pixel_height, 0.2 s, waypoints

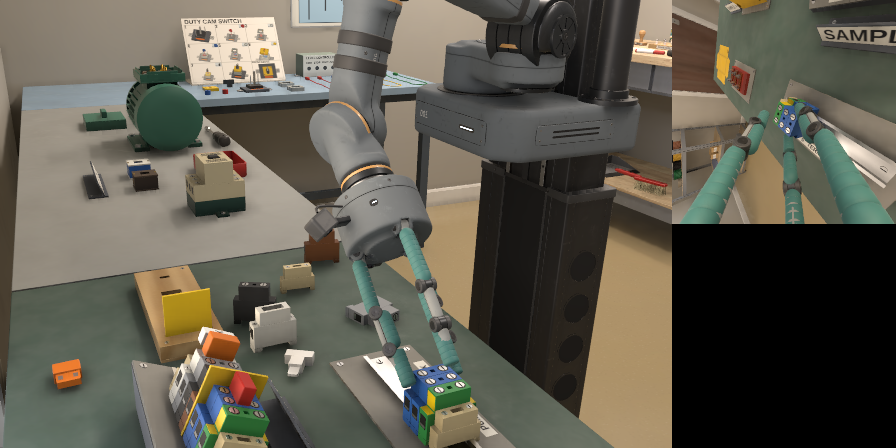R 103 364 587, 29 65 -70, -93 37 -4, 47. Base. Camera 437, 0 35 94, 100 -1 0

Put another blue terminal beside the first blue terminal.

R433365069501500501486 B500500500
